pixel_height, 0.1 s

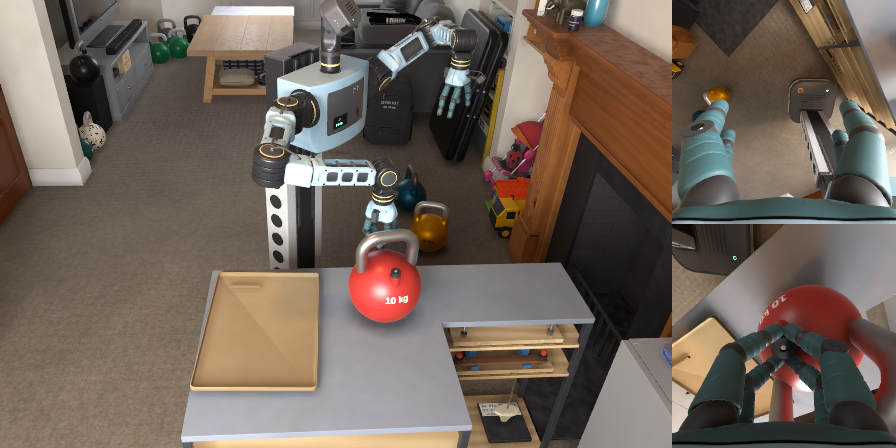R 143 955 1340, 0 100 0, 87 0 -50, 0, tips 19 -8 131, 19 7 132, -19 7 132, -19 -7 132. L 407 733 1800, 0 100 0, -60 0 -80, 112, tips 19 66 131, 19 -66 131, -19 -66 131, -19 66 131. Base. Camera 1158, 1 56 83, 100 -2 0

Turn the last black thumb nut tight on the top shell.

R379239202500570500500t500505497i500490495m500490495r500509495 L453106426 B500500500
